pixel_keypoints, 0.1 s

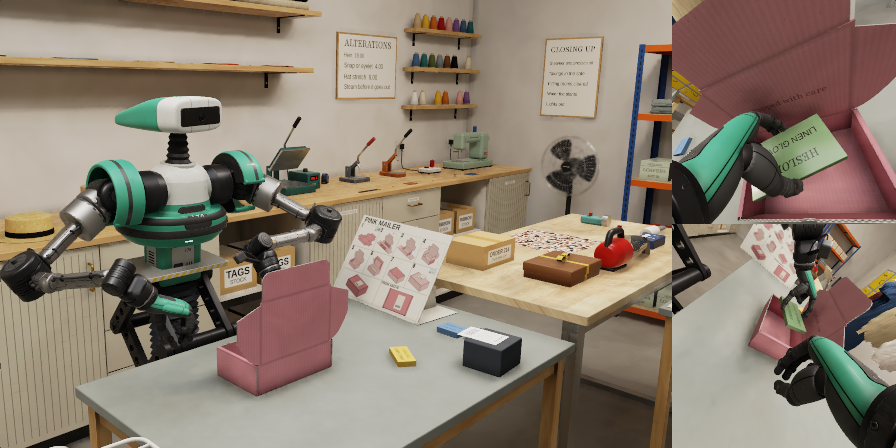R -363 271 1506, 10 95 28, 81 -24 53, 5, tips 14 36 124, 24 57 125, 6 56 125, -10 41 66, -21 39 59. L -143 263 1675, -11 99 4, -88 -11 47, 79, tips 15 -2 124, 23 -96 125, 6 -96 125, -10 -42 56, -22 -41 51. Base. Camera 726, 1 -98 -21

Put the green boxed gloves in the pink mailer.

R334602500338675501346672499t500500500i500499500m501500501r500500499l500500500 L446584495427648494454658496t501483500i500508501m500508500r500500500l500500500 B500500500
